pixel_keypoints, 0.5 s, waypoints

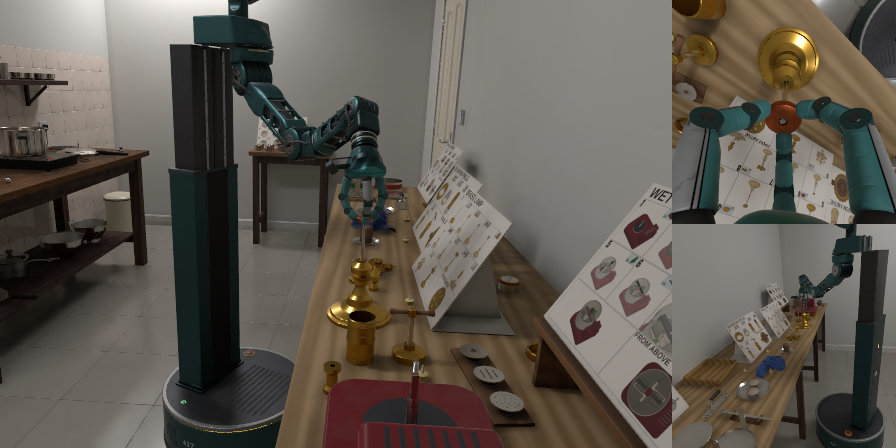R 65 -17 1153, 0 97 24, -8 -24 97, 30, tips 0 -24 151, 19 11 151, -21 12 151. Base. Camera 535, 4 -96 -26

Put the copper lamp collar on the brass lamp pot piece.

R526451514527529521525523508t499524487i475485485m528477479 B500500500
